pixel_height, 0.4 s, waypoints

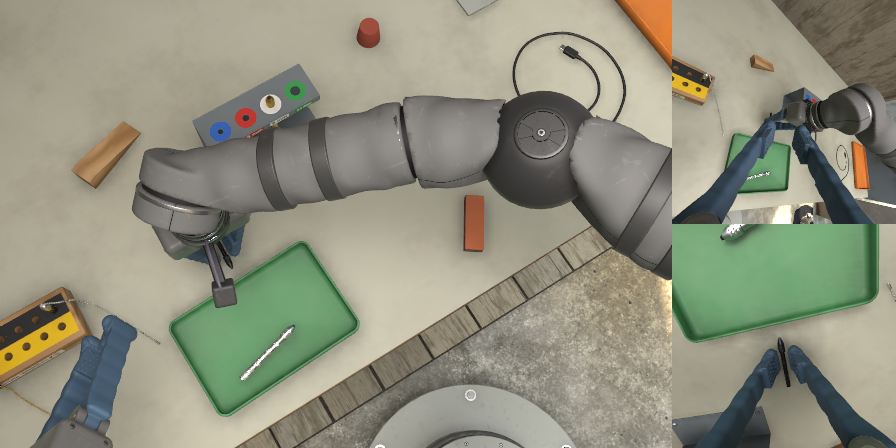R -149 882 219, -1 100 2, -87 0 -50, 12. L -218 668 72, 5 59 81, 67 -62 41, 24. Camera 897, 0 96 28, 100 0 0

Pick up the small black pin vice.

R218242012
